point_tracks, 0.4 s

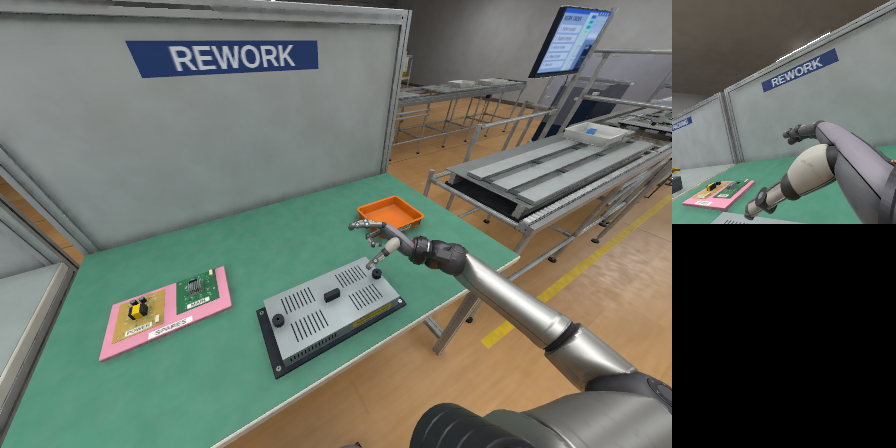R 57 48 506, -94 33 -8, -34 -85 40, 81, tips 13 -11 103, 20 89 104, 5 90 105, -9 34 56. Base. Camera 1336, 0 -77 -63
0: (408.9, 226.4, 0.515)
1: (369.2, 264.9, 0.486)
2: (352.1, 225.2, 0.526)
3: (0.013, -0.011, 0.103)
4: (0.020, 0.089, 0.104)
5: (0.005, 0.090, 0.105)
6: (-0.009, 0.034, 0.056)
base: (0.000, 0.000, 0.000)

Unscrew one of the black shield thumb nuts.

0: (392.0, 217.4, 0.508)
1: (365.9, 268.6, 0.506)
2: (340.5, 235.7, 0.548)
3: (0.013, -0.010, 0.103)
